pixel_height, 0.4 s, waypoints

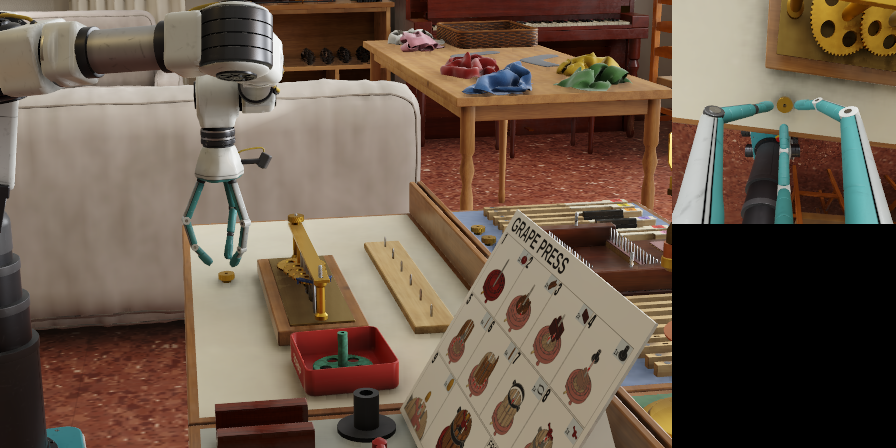R -209 570 1903, 0 100 0, -24 0 -97, 38, tips 0 -25 199, 22 12 200, -22 12 199. Camera 616, 0 26 97, 100 2 0

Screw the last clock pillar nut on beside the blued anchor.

R226273014500500500499t500500500i500500500m501501500
